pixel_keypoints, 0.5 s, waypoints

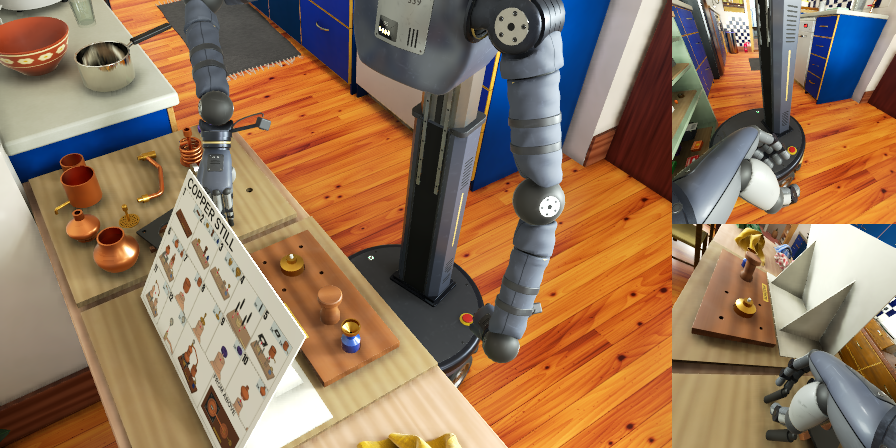R -241 -34 1318, 0 72 70, -1 70 -72, 24, tips 15 28 124, 24 66 125, 6 67 125, -10 40 66, -22 39 59. L 407 247 1429, 55 36 75, 48 60 -64, 37, tips 15 -21 124, 21 -72 126, 4 -73 125, -13 -73 121, -28 -75 109. Base. Camera 1758, 0 -72 -70

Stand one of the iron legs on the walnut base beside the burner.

R385413500392469496390483504t500505500i500491500m500492500r500500500l500500500 L648632500675665498657636502t500500500i500500500m500500500r500500500l500500500 B500500500
